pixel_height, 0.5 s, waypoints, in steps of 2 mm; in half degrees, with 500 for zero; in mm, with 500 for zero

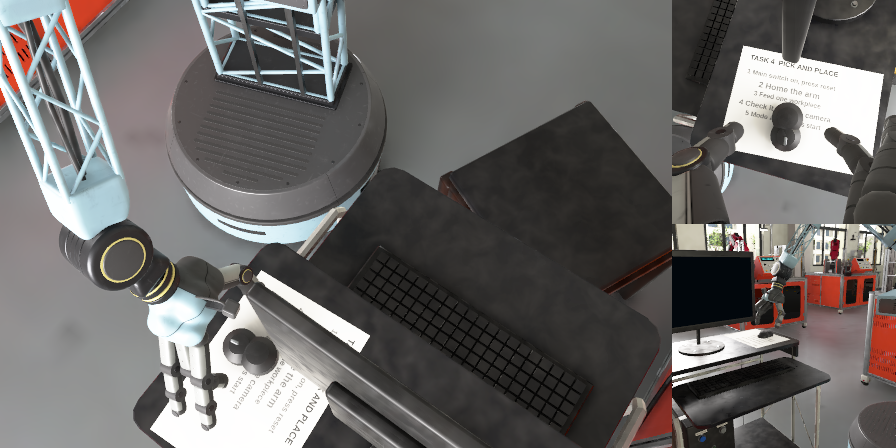R -190 943 228, 39 90 -16, -39 1 -92, 111, tips 0 -67 176, 30 125 157, 0 67 178, -30 125 157. Camera 1760, -4 92 39, 100 5 0

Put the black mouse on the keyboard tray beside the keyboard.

R249350382500506500469t500512500i500500499m500478500r500500499
